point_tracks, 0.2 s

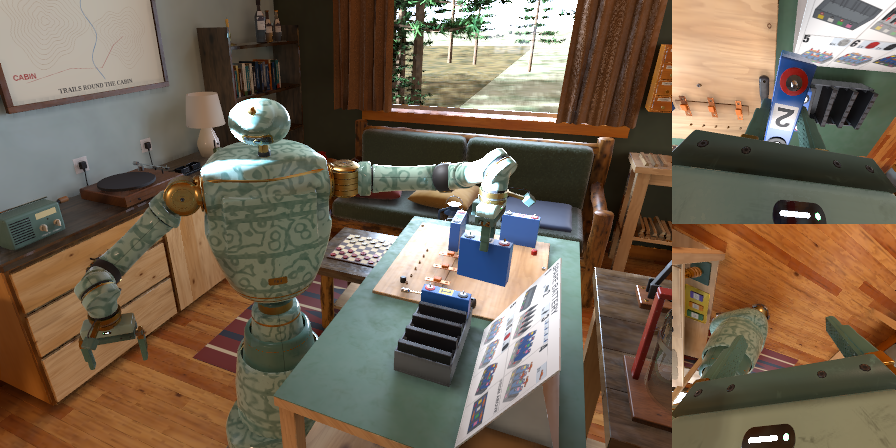R -538 334 1111, -1 87 49, -97 12 -23, 110. L 397 51 1180, 2 91 41, -55 35 -76, 36. Base. Camera 802, -2 -91 -41
0: (106.2, 320.7, 1.052)
1: (145.8, 352.8, 1.126)
2: (89.3, 362.9, 1.096)
10: (491.4, 199.8, 1.131)
11: (482.6, 246.5, 1.159)
12: (488.9, 238.3, 1.201)
base: (0.000, 0.000, 0.000)

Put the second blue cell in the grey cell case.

0: (106.1, 320.9, 1.053)
1: (145.7, 352.9, 1.127)
2: (89.2, 363.0, 1.097)
10: (472.3, 202.6, 1.102)
11: (465.1, 249.9, 1.132)
12: (469.8, 242.6, 1.169)
